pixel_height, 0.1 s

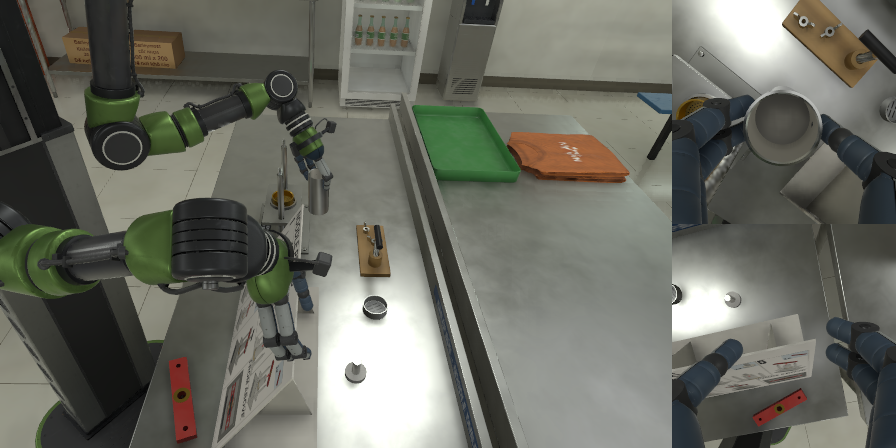R -23 512 398, 35 94 -4, -11 0 -99, 67, tips 0 -43 145, 12 41 147, -12 42 147. L -11 621 931, 24 96 16, 59 -1 -81, 45, tips 0 31 145, 12 -31 146, -12 -31 146. Base. Camera 853, 3 63 77, 100 -5 0

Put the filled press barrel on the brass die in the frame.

R300324342500500500501t500500500i500501500m500500500 L299166237501484501485t500481495i500516496m500516496 B500500500
